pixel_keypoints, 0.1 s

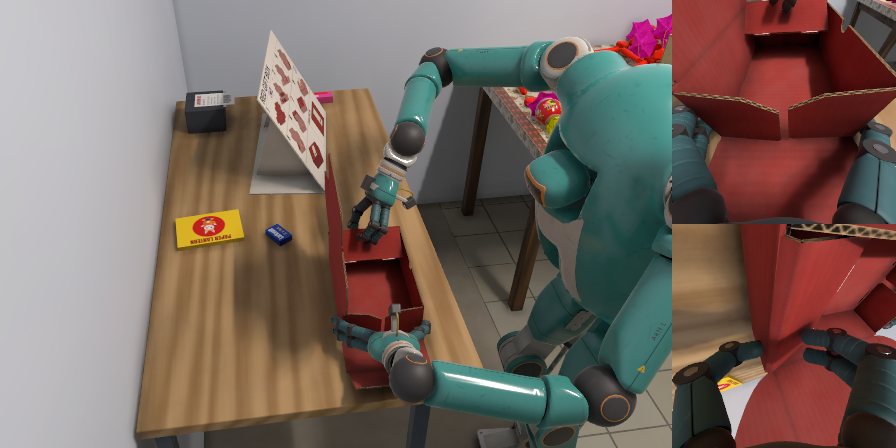R 46 31 1321, -44 89 13, 31 29 -90, 38, tips 0 -30 130, 12 25 130, -12 27 131. L 86 193 1189, -14 -20 97, 99 0 14, 126, tips 0 87 138, 12 -88 137, -12 -84 140. Base. Camera 915, 0 -78 -62

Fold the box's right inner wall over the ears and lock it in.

R549452499517518501525532506t500502499i500501502m500500499 L558687501580648501506651501t500493504i500508504m500503501 B500500500
